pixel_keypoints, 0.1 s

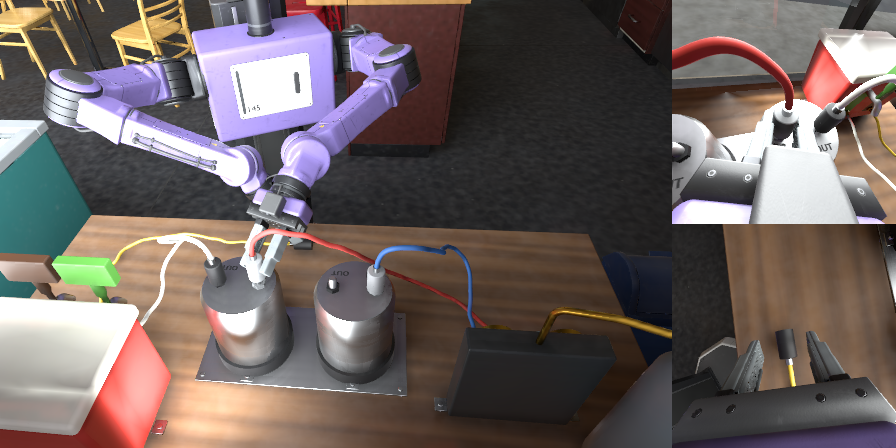R -90 11 1038, 53 64 55, -8 69 -72, 56. L -131 67 735, -37 90 -24, -90 -28 34, 28. Base. Camera 1543, -4 -73 -69

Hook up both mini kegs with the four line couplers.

R430454500 L450475516415563514432573519 B500500500
